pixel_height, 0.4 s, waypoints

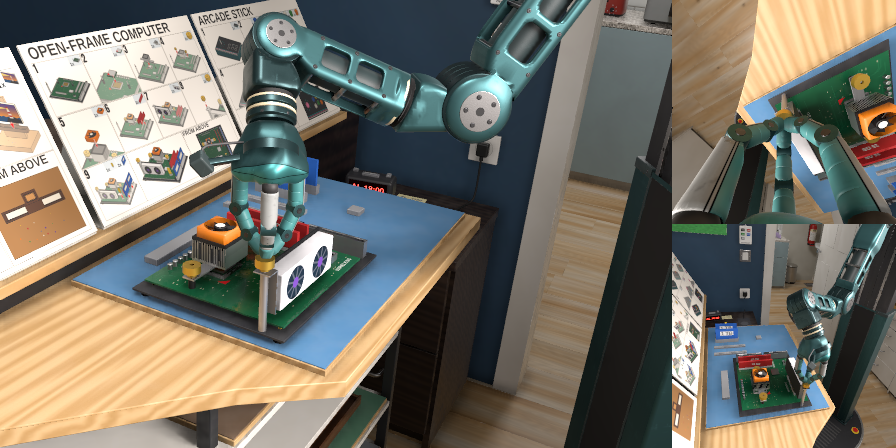R -56 413 837, 0 100 0, -10 0 99, 0, tips 0 -8 153, 7 4 153, -7 4 153. Base. Camera 563, 3 41 91, 100 -7 0

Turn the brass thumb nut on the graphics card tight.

R265255133500491499500t500504498i495497497m505497497 B500500500
